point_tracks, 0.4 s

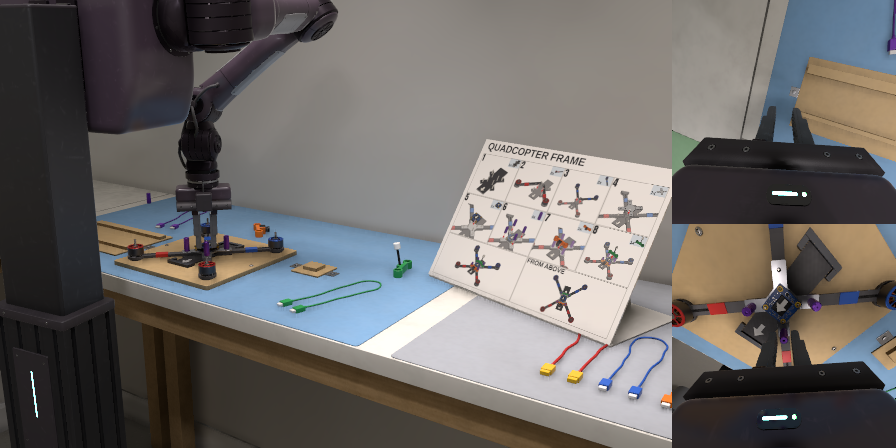R -273 38 1538, 0 96 27, 98 -5 17, 19. L -661 -103 1763, -9 79 60, 88 34 -33, 22. Base. Camera 494, -1 -96 -26
0: (202.2, 185.1, 1.507)
1: (195.7, 241.4, 1.535)
2: (214.7, 240.4, 1.542)
10: (53.3, 137.1, 1.690)
11: (67.3, 183.0, 1.756)
12: (54.0, 177.2, 1.770)
base: (0.000, 0.000, 0.000)

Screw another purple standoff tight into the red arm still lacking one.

0: (202.4, 185.2, 1.507)
1: (199.8, 243.5, 1.522)
2: (210.8, 238.6, 1.556)
10: (53.4, 137.0, 1.690)
11: (67.4, 182.9, 1.756)
12: (54.1, 177.2, 1.770)
